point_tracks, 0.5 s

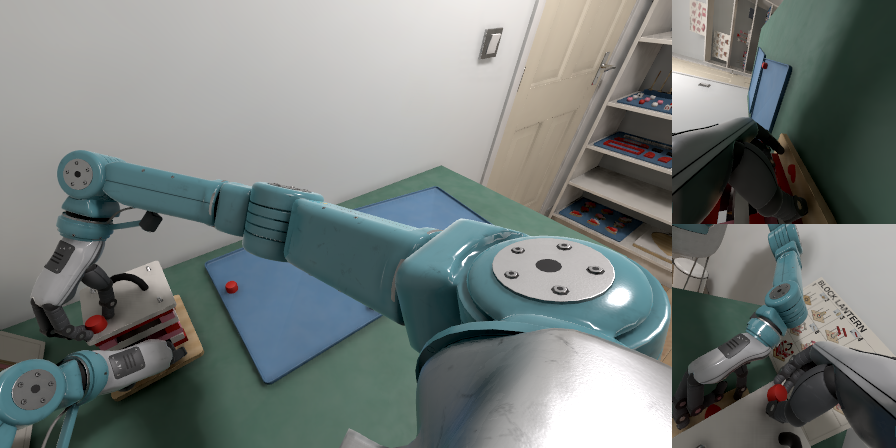R -371 149 495, 0 80 60, -46 53 -71, 21, tips 15 28 125, 24 65 125, 6 63 125. L -312 248 561, -28 43 86, -82 36 -45, 45, tips 10 -5 124, 13 -88 125, 6 -43 73. Base. Head -59 37. Camera 560, 0 -80 -60
0: (51.7, 263.6, 0.423)
1: (106.1, 310.7, 0.510)
2: (79.3, 330.9, 0.480)
3: (0.015, 0.028, 0.125)
4: (0.024, 0.065, 0.125)
5: (0.006, 0.063, 0.125)
10: (138.4, 361.8, 0.458)
11: (134.4, 376.8, 0.546)
12: (174.6, 355.6, 0.576)
13: (0.010, -0.005, 0.124)
14: (0.013, -0.088, 0.125)
15: (0.006, -0.043, 0.073)
base: (0.000, 0.000, 0.000)
head: (-1.028, 0.649)

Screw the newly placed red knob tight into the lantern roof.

0: (52.0, 264.1, 0.424)
1: (99.3, 314.6, 0.505)
2: (86.7, 327.3, 0.486)
3: (0.017, 0.045, 0.120)
4: (0.023, 0.058, 0.123)
5: (0.006, 0.055, 0.122)
10: (139.9, 365.7, 0.463)
11: (135.2, 381.3, 0.550)
12: (175.3, 360.1, 0.580)
13: (0.016, -0.005, 0.124)
14: (0.015, -0.087, 0.126)
15: (0.006, -0.043, 0.072)
head: (-1.025, 0.649)
